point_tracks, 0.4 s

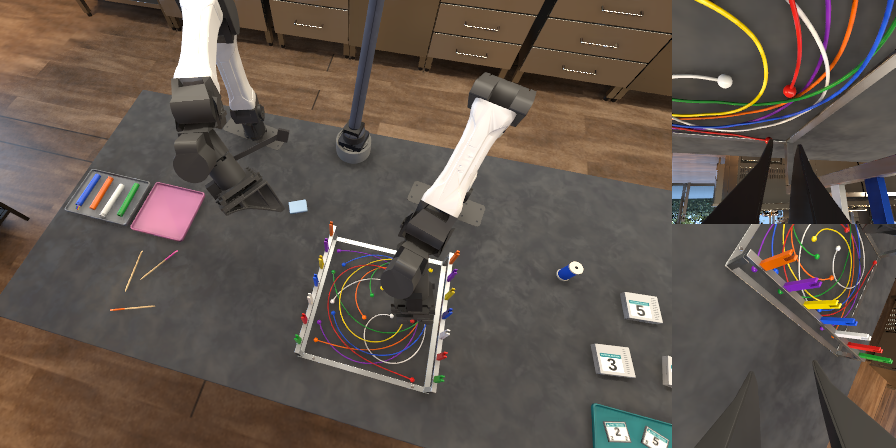R -125 -43 729, 46 74 50, 41 32 -85, 41. L 168 199 748, 11 91 40, 98 -3 -19, 17. Camera 820, -2 -44 -90
0: (242.2, 155.1, 0.670)
1: (272.3, 198.7, 0.755)
2: (279.9, 206.5, 0.703)
10: (411.5, 267.3, 0.700)
11: (421.4, 315.2, 0.744)
12: (403.9, 314.8, 0.751)

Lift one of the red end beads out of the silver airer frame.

10: (410.9, 268.5, 0.712)
11: (420.8, 315.4, 0.757)
12: (403.6, 315.0, 0.764)
